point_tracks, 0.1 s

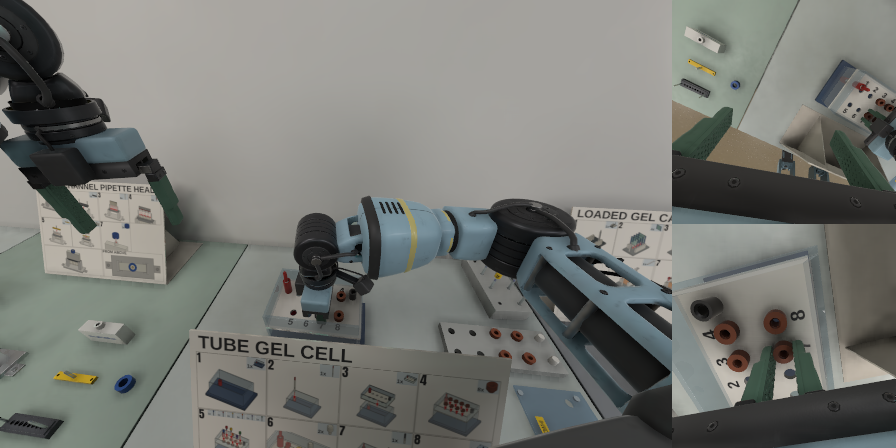R -29 193 487, 1 79 61, -12 61 -79, 21. L -302 -7 330, 0 80 60, 99 -10 13, 110. Base. Camera 1406, 0 -80 -60
0: (318.6, 275.7, 0.414)
1: (323.1, 303.2, 0.503)
2: (320.0, 320.4, 0.471)
10: (71.7, 133.6, 0.257)
11: (177.3, 214.1, 0.338)
12: (79.4, 222.8, 0.321)
base: (0.000, 0.000, 0.000)

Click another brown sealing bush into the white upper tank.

0: (318.8, 276.2, 0.415)
1: (323.6, 301.4, 0.508)
2: (319.7, 323.3, 0.468)
10: (72.1, 133.8, 0.258)
11: (177.4, 214.1, 0.339)
12: (79.6, 222.8, 0.321)
